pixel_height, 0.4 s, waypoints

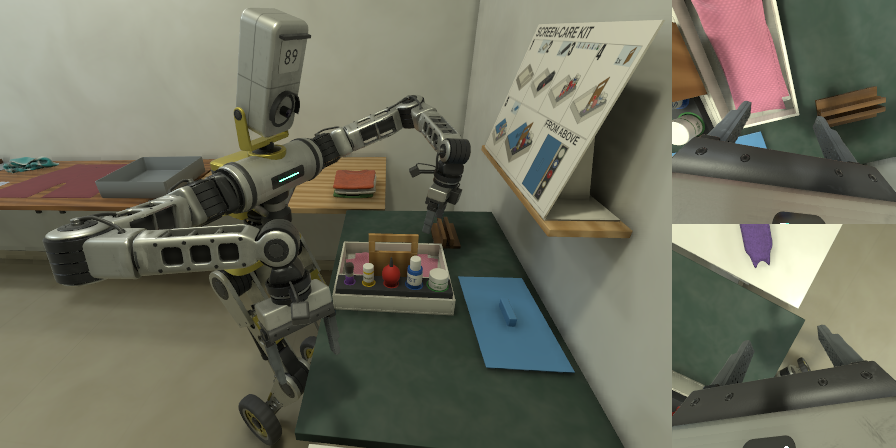R -73 467 382, 14 97 -22, -85 0 -53, 90. L 246 475 839, -15 98 10, 56 0 83, 88. Base. Camera 619, -3 49 87, 100 6 0

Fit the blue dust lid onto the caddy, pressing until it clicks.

R308359151 L469260106480470460503 B500500500
